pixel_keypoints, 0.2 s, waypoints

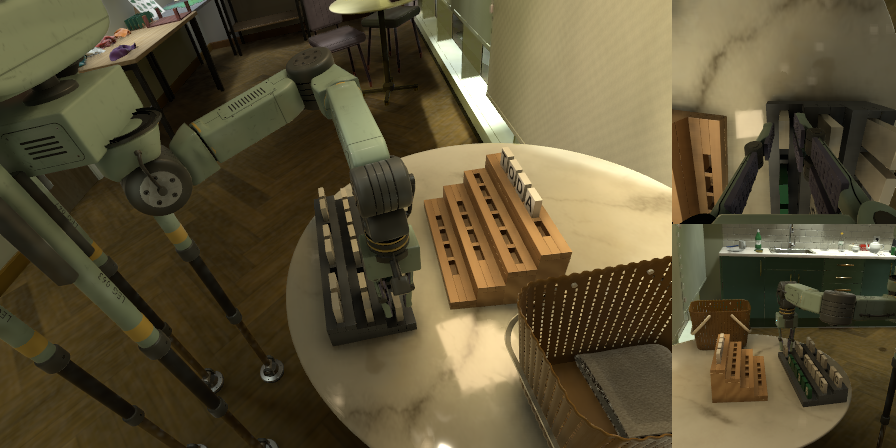R 106 132 639, 20 73 65, -98 22 5, 24. Base. Camera 1346, -19 -73 -65

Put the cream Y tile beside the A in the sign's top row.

R552543505571607504547615504 B500500500
